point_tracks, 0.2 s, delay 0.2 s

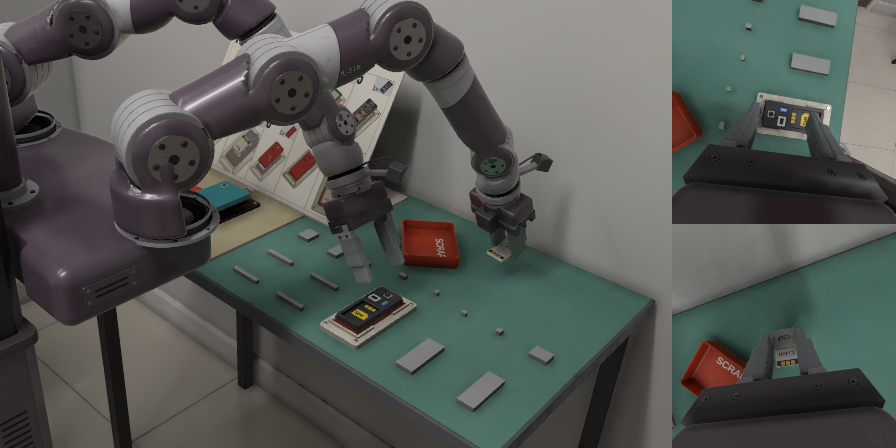R 294 32 1311, 27 64 72, 64 44 -63, 33. L 67 65 1178, 34 93 13, -68 34 -65, 65. Base. Camera 715, 4 -87 -49
0: (499.0, 194.9, 1.225)
1: (495.1, 235.0, 1.328)
2: (519.4, 249.0, 1.294)
10: (351.8, 192.2, 1.163)
11: (360.4, 276.0, 1.151)
12: (395.7, 255.3, 1.206)
base: (0.000, 0.000, 0.000)

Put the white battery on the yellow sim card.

0: (470.2, 187.9, 1.192)
1: (478.8, 228.6, 1.292)
2: (488.7, 249.4, 1.254)
10: (306.4, 162.1, 1.220)
11: (313.6, 241.7, 1.209)
12: (349.0, 223.4, 1.265)
